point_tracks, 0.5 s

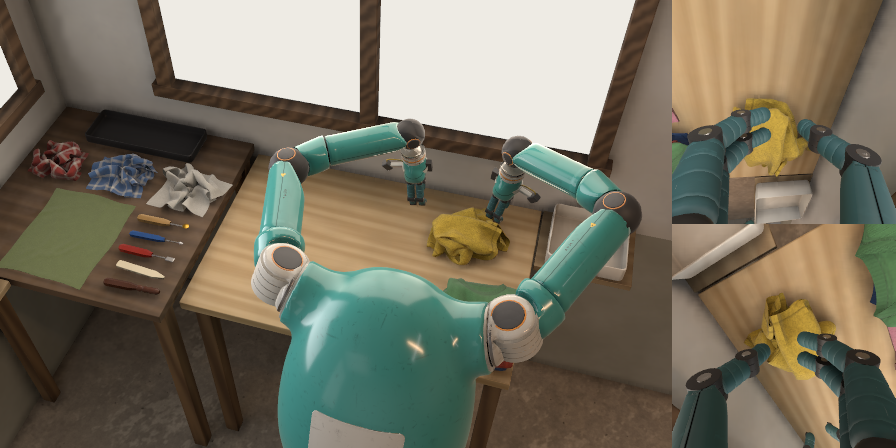R 416 -37 1990, 1 55 84, -61 67 -43, 27, tips 0 -23 145, 12 21 146, -12 21 147. L 220 -82 2060, 19 56 80, 21 -82 53, 27, tips 0 22 146, 12 -22 147, -12 -21 146. Base. Camera 2407, -2 -66 -75
0: (508.3, 180.3, 1.889)
1: (504.9, 202.4, 2.000)
2: (495.2, 214.6, 1.980)
3: (0.000, -0.023, 0.145)
4: (0.012, 0.021, 0.146)
5: (-0.012, 0.021, 0.147)
10: (414.2, 163.0, 1.963)
11: (420.8, 184.6, 2.072)
12: (418.0, 198.9, 2.048)
13: (0.000, 0.022, 0.146)
14: (0.012, -0.022, 0.147)
15: (-0.012, -0.021, 0.146)
base: (0.000, 0.000, 0.000)

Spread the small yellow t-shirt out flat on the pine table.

0: (508.4, 180.4, 1.889)
1: (505.0, 202.4, 2.000)
2: (495.3, 214.7, 1.980)
4: (0.012, 0.022, 0.147)
5: (-0.012, 0.022, 0.147)
10: (414.2, 163.2, 1.963)
11: (420.8, 184.7, 2.072)
12: (418.0, 199.1, 2.047)
base: (0.001, -0.018, 0.002)
